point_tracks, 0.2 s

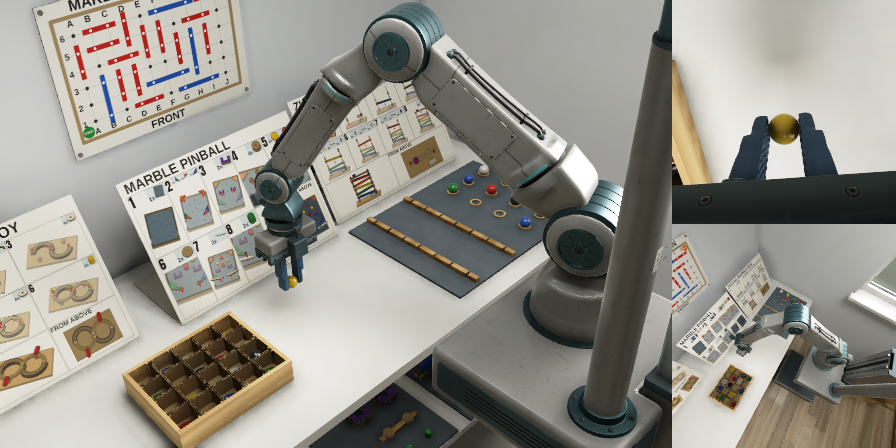R -87 106 1429, 5 82 56, 74 -41 53, 23. Base. Camera 1741, -6 -82 -57
0: (283.8, 226.9, 1.361)
1: (280.7, 283.5, 1.417)
2: (298.2, 273.3, 1.440)
base: (0.000, 0.000, 0.000)

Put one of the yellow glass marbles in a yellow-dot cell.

0: (257.2, 238.1, 1.337)
1: (259.8, 292.4, 1.399)
2: (268.4, 287.4, 1.410)
